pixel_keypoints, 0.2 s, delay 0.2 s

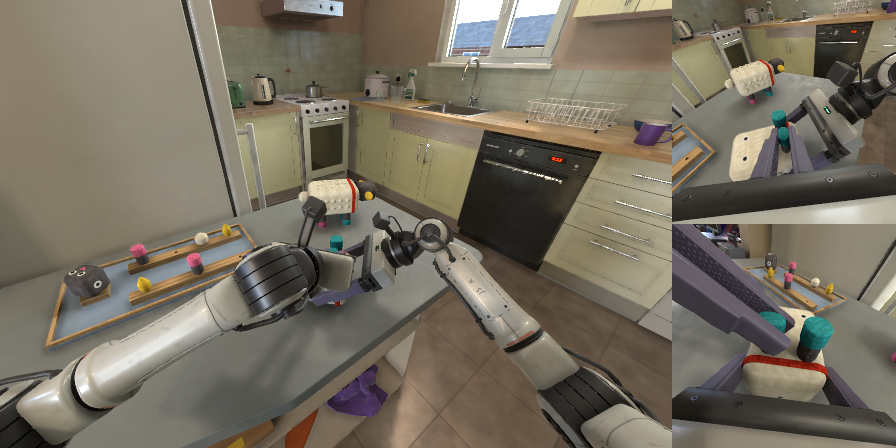R -27 128 592, -81 41 42, 16 -53 83, 102. L -4 64 527, 25 2 97, 96 16 -25, 18. Base. Camera 453, 0 -84 -53

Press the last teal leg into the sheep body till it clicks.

R533555500483611507492558494 L478554498502546503492543494 B500500500
